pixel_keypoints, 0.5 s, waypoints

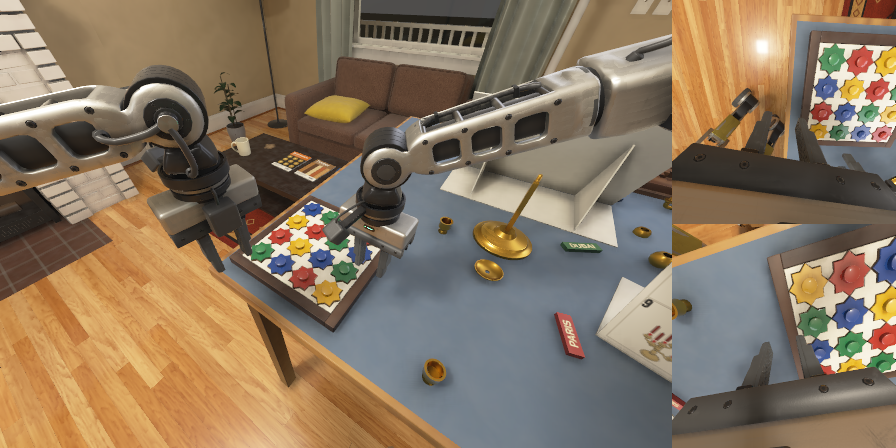R 63 72 462, 0 74 67, -81 -40 44, 34. L -155 45 380, 0 74 68, 71 -47 52, 34. Base. Camera 447, 0 -74 -67

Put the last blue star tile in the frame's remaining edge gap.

R541481500 L359442466406532473372562470 B500500500
